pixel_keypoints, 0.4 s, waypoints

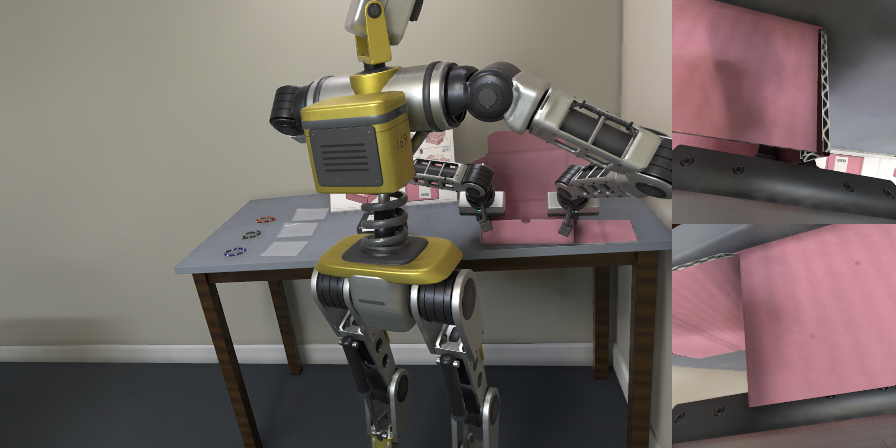R 597 -12 1303, 36 38 85, -92 2 38, 2. L 400 -8 1378, 33 46 83, -93 -2 38, 10. Base. Camera 571, -17 -92 -35

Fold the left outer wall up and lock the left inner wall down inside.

R733465502736493502730494500 L644474504643503505652503508 B500500500
